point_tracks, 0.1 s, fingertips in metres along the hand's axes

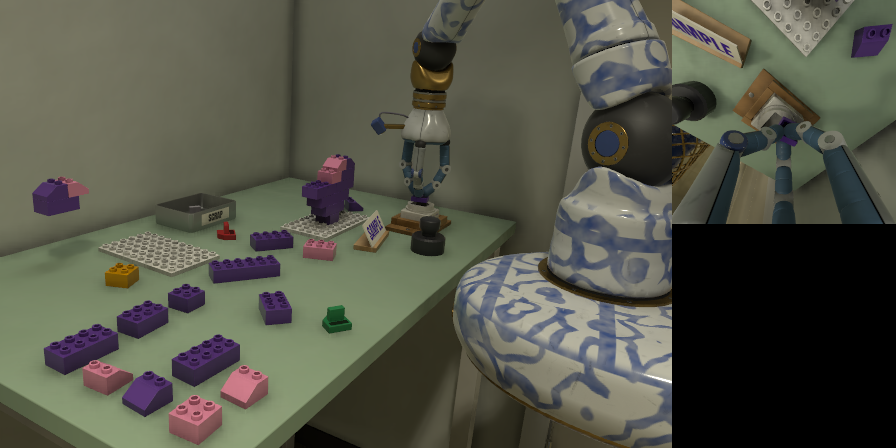R 157 -65 1088, -5 95 30, 35 -27 90, 3, tips 0 -8 145, 8 4 146, -10 5 145. Base. Camera 323, 5 -95 -30
0: (425.8, 123.3, 1.052)
1: (417.9, 189.3, 1.078)
2: (420.6, 186.6, 1.098)
3 thumb: (0.000, -0.008, 0.145)
4 index: (0.008, 0.004, 0.146)
5 middle: (-0.010, 0.005, 0.145)
base: (0.000, 0.000, 0.000)

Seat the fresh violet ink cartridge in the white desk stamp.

0: (425.8, 122.6, 1.051)
1: (417.3, 189.2, 1.073)
2: (421.2, 185.4, 1.103)
3 thumb: (0.000, 0.009, 0.134)
4 index: (-0.016, -0.010, 0.126)
5 middle: (0.015, -0.008, 0.127)
